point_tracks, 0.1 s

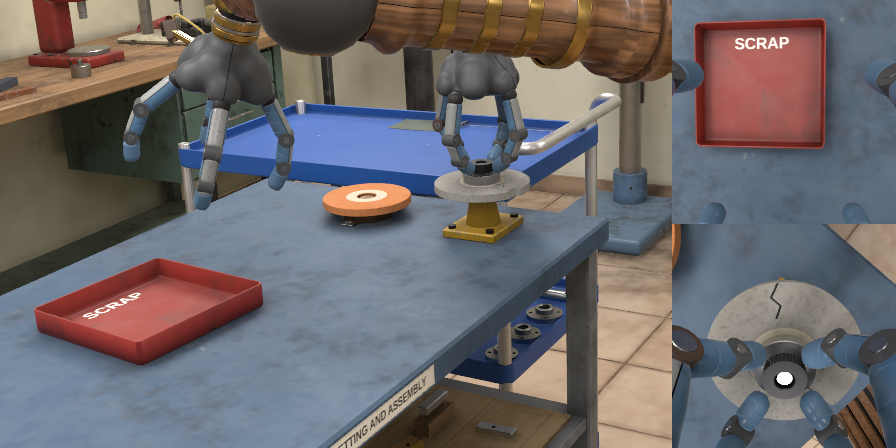R 227 -100 1756, 8 95 31, 72 16 -67, 46, tips 0 -33 176, 33 0 177, 1 33 176, -32 0 176. L -171 -79 1473, -25 86 45, -7 -48 88, 169, tips 0 95 179, 95 0 179, 0 -94 179, -95 0 179. Camera 585, -8 -95 -31
0: (476.9, 83.7, 1.719)
1: (462.9, 156.7, 1.779)
2: (497.2, 161.8, 1.734)
3: (0.000, -0.033, 0.176)
4: (0.033, 0.000, 0.177)
5: (0.001, 0.033, 0.176)
6: (-0.032, 0.000, 0.176)
10: (223.2, 79.1, 1.419)
11: (207.0, 133.4, 1.556)
12: (202.1, 195.6, 1.390)
13: (0.000, 0.095, 0.179)
14: (0.095, 0.000, 0.179)
15: (0.000, -0.094, 0.179)
16: (-0.095, 0.000, 0.179)

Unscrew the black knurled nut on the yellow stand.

0: (476.5, 83.6, 1.719)
1: (467.7, 154.3, 1.790)
2: (491.7, 164.2, 1.723)
3: (0.000, -0.038, 0.178)
4: (0.038, 0.000, 0.179)
5: (0.000, 0.037, 0.179)
6: (-0.038, 0.000, 0.178)
10: (223.1, 78.8, 1.419)
11: (206.8, 133.1, 1.556)
12: (201.9, 195.3, 1.390)
13: (0.000, 0.095, 0.178)
